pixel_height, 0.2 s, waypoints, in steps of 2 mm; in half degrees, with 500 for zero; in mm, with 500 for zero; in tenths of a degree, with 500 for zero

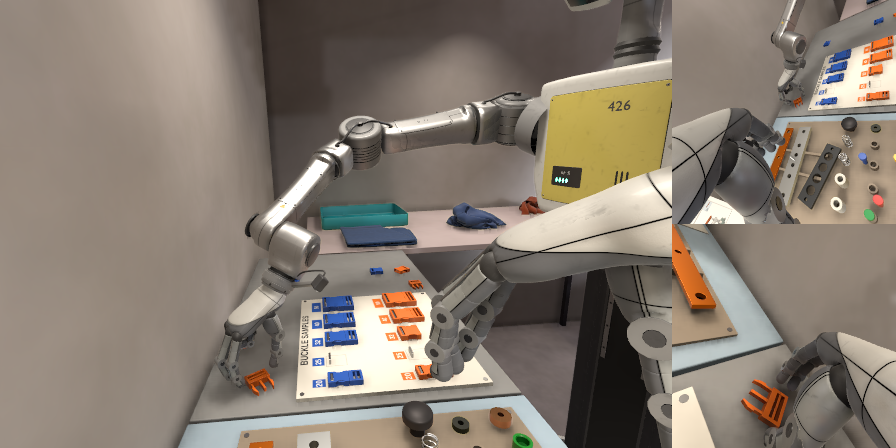R -160 398 553, 0 100 0, -81 0 -58, 53, tips 13 16 134, 26 85 135, 7 86 135, -11 43 71. L 134 159 194, 0 100 0, 74 0 -67, 104, tips 9 10 133, 25 -112 135, 6 -113 135, -11 -113 131. Base. Camera 1224, -1 23 97, 100 4 0

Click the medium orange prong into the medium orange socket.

R256372409500500500492t501504500i500495500m500495500r500500500 L552383533 B500500500
